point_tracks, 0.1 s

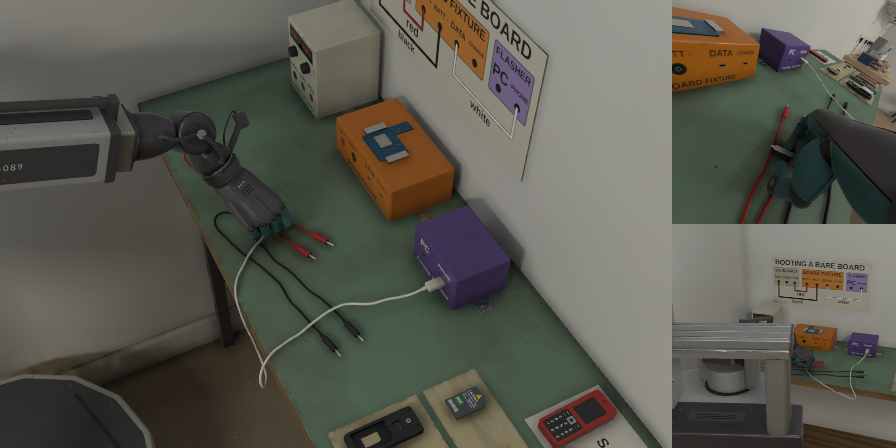R -110 -2 1523, 13 46 88, 75 53 -39, 5, tips 18 30 104, 18 65 105, 6 36 86, -9 31 78, -18 32 70. Camera 1994, -1 -66 -75
0: (256.5, 187.0, 1.418)
1: (266.0, 217.8, 1.528)
2: (276.6, 225.5, 1.518)
3: (0.018, 0.030, 0.104)
4: (0.018, 0.065, 0.105)
5: (0.006, 0.036, 0.086)
6: (-0.009, 0.031, 0.078)
7: (-0.018, 0.032, 0.070)

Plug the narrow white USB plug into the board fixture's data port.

0: (254.1, 184.7, 1.421)
1: (263.6, 215.6, 1.531)
2: (274.1, 223.3, 1.522)
3: (0.018, 0.031, 0.104)
7: (-0.018, 0.032, 0.071)
